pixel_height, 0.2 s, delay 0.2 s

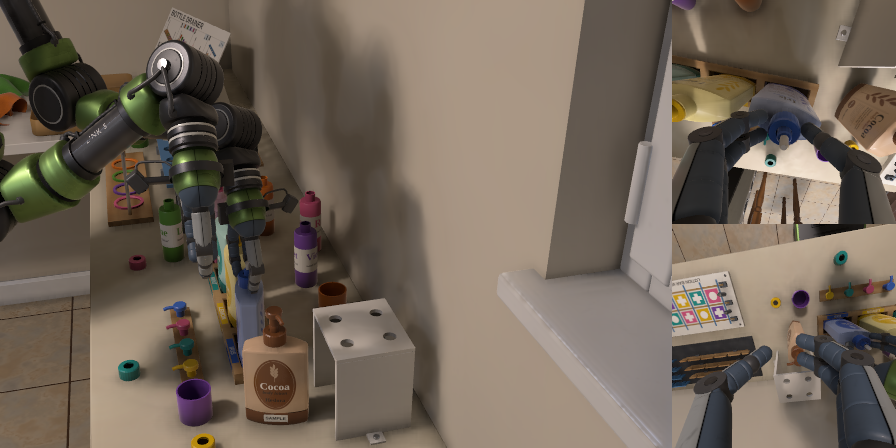R -171 511 908, 1 100 0, -21 1 98, 26, tips 0 -22 146, 12 21 146, -12 21 147. L -138 650 1099, -1 100 3, 35 3 -93, 36, tips 0 27 145, 12 -26 146, -12 -26 147. Base. Camera 812, 0 45 89, 100 0 0

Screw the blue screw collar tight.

R203257301500500500501t500500500i500500500m500501500 L248274162499445499501t500500500i500500500m500500500 B500500500
